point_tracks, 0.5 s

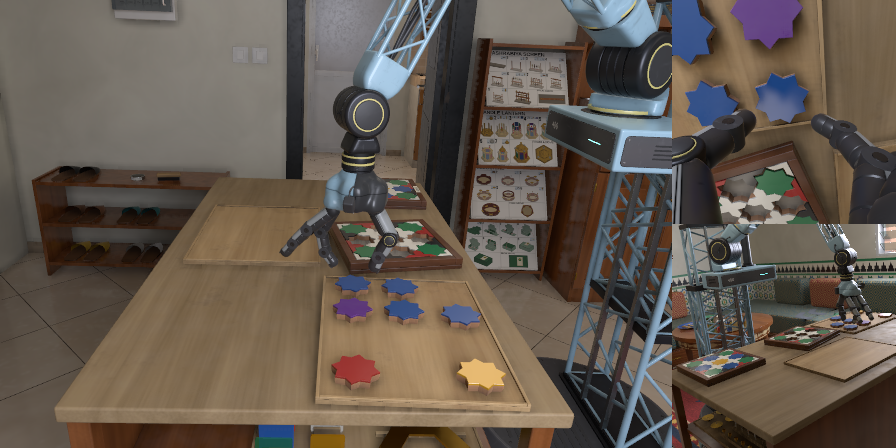R 33 66 982, -3 94 35, -97 -11 21, 58, tips 0 -42 176, 30 125 156, 0 40 179, -30 123 158. Base. Camera 466, 4 -94 -34
0: (355.4, 197.6, 0.940)
1: (372.5, 260.2, 0.974)
2: (332.5, 255.0, 0.990)
3: (0.000, -0.042, 0.176)
4: (0.030, 0.125, 0.156)
5: (0.000, 0.040, 0.179)
6: (-0.030, 0.123, 0.158)
base: (0.000, 0.000, 0.000)

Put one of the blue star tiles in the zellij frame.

0: (353.5, 205.4, 0.935)
1: (370.8, 268.0, 0.969)
2: (330.7, 262.6, 0.986)
5: (0.000, 0.039, 0.179)
6: (-0.030, 0.125, 0.157)
